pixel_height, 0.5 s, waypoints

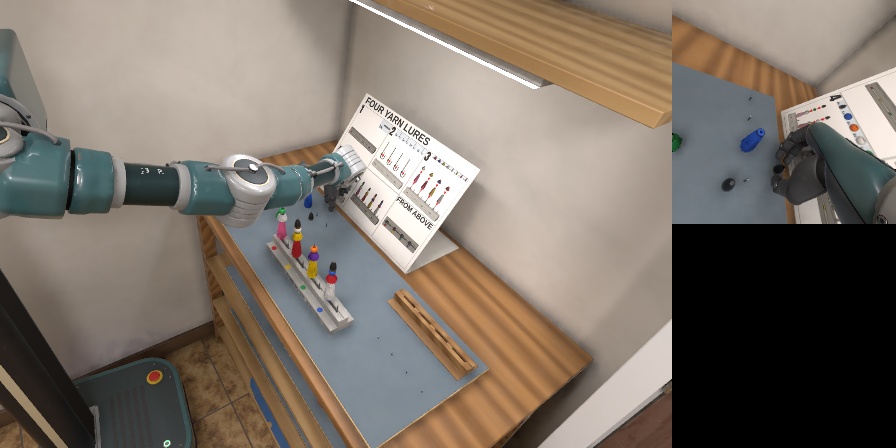R 54 719 908, 1 100 0, -7 0 100, 22, tips 15 28 124, 24 65 125, 6 65 125, -10 40 66, -21 39 60. Camera 750, 6 66 75, 100 -10 0

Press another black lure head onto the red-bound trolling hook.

R330203027501500499487t500507500i500492500m500491500r500501499l500500500
